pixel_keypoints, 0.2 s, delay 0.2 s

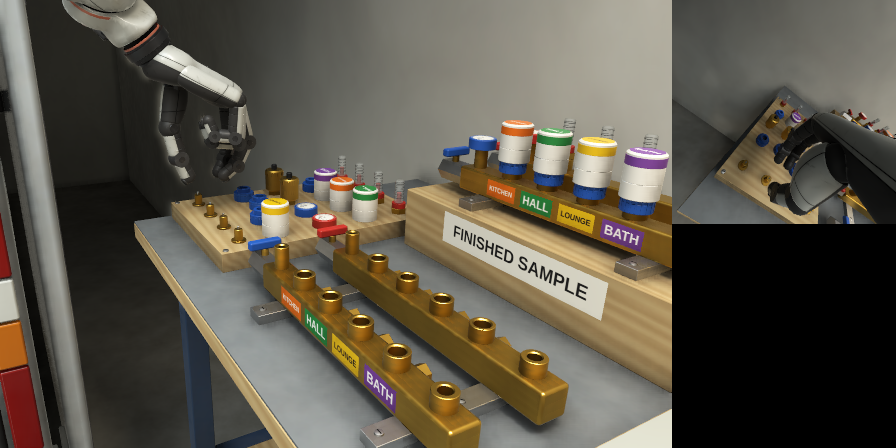R -201 -86 917, -2 94 33, 86 -15 48, 32, tips 22 36 177, 33 89 178, 9 90 178, -14 57 94, -30 56 85. Base. Camera 1202, 2 -94 -34

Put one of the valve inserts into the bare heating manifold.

R368314505358431508385427503t500507500i501500500m500498500r500500500l501500500 B500500500
